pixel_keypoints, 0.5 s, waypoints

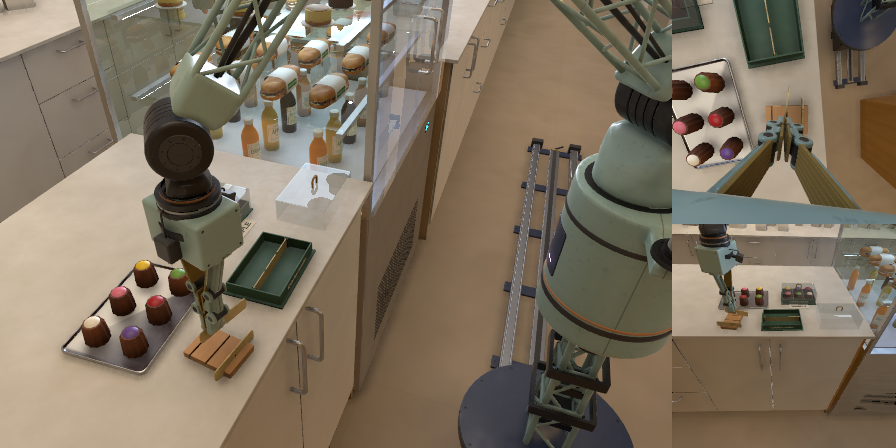R -208 158 886, -1 80 60, 80 37 -47, 0. Base. Camera 748, 1 -79 -61

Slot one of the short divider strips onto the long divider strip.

R395492600402566593403574593 B500500500
